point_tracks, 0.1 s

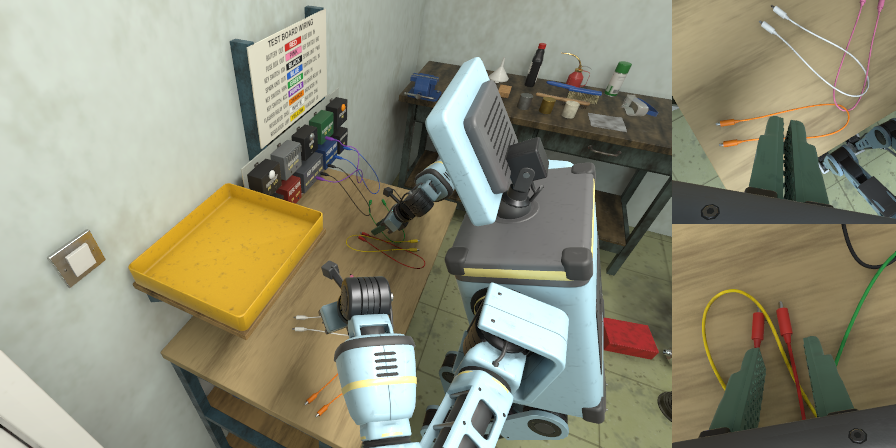R 146 14 1375, -54 39 75, 48 -59 65, 31. L 12 205 831, -18 40 90, 92 -25 30, 4. Base. Camera 981, 1 -75 -66
0: (399.2, 213.1, 1.285)
1: (373.6, 231.5, 1.358)
2: (379.5, 222.9, 1.391)
10: (352.9, 307.9, 0.723)
11: (345.5, 317.7, 0.834)
12: (335.3, 321.3, 0.827)
base: (0.000, 0.000, 0.000)

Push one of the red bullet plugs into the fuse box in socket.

0: (397.8, 213.3, 1.289)
1: (372.4, 231.6, 1.362)
2: (378.3, 223.1, 1.395)
10: (352.8, 307.9, 0.723)
11: (346.1, 317.5, 0.835)
12: (334.6, 321.6, 0.827)
base: (0.000, 0.000, 0.001)
